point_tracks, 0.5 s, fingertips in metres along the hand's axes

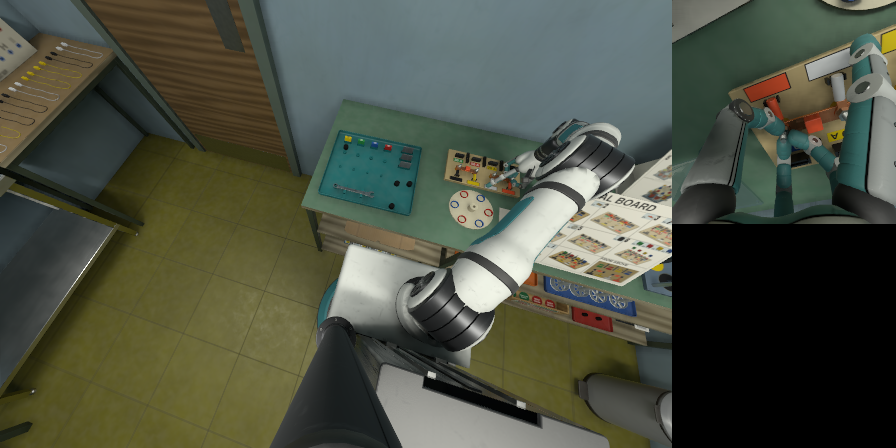R 714 -181 914, 0 36 93, 3 -93 36, 9, tips 0 -12 132, 101 -33 139, 7 10 132, -7 10 132, -100 -33 140. Base. Camera 818, 0 -36 -93
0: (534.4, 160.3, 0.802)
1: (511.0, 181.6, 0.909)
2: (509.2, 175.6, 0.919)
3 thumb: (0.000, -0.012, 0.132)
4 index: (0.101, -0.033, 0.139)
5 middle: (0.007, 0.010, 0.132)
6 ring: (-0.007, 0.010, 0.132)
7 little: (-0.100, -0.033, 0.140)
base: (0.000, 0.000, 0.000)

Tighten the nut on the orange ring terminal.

0: (534.3, 160.0, 0.803)
1: (509.9, 180.4, 0.911)
2: (510.2, 176.4, 0.918)
3 thumb: (0.000, 0.008, 0.113)
4 index: (0.089, -0.029, 0.146)
5 middle: (-0.004, -0.006, 0.116)
6 ring: (0.004, -0.005, 0.116)
7 little: (-0.094, -0.031, 0.143)
